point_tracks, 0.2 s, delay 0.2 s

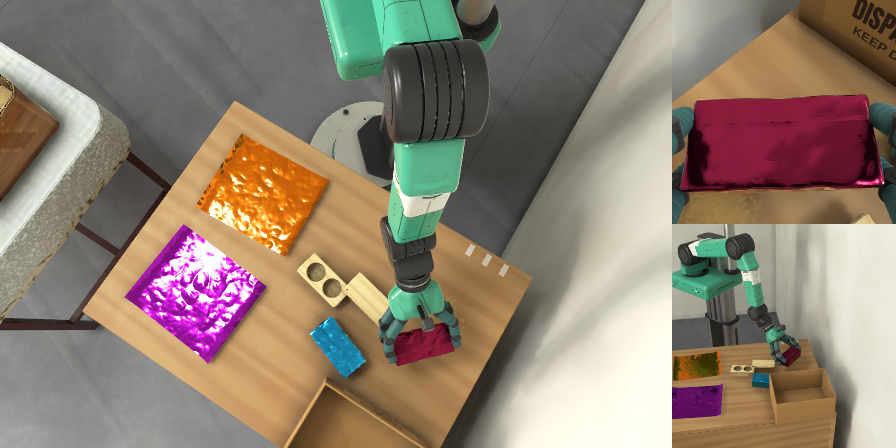R 158 221 911, 18 82 55, -97 23 -3, 106, tips 18 -62 148, 18 59 147, -18 60 147, -18 -62 146. Camera 1022, -1 -21 -98
0: (413.8, 293.4, 0.846)
1: (451.9, 332.9, 0.913)
2: (386.9, 349.0, 0.909)
3: (0.018, -0.062, 0.148)
4: (0.018, 0.059, 0.147)
5: (-0.018, 0.060, 0.147)
6: (-0.018, -0.062, 0.146)

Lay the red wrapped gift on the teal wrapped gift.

0: (403.8, 294.8, 0.835)
1: (419.5, 349.5, 0.897)
2: (360.2, 337.0, 0.903)
3: (0.018, -0.050, 0.150)
4: (0.018, 0.038, 0.149)
5: (-0.018, 0.038, 0.149)
6: (-0.018, -0.037, 0.148)
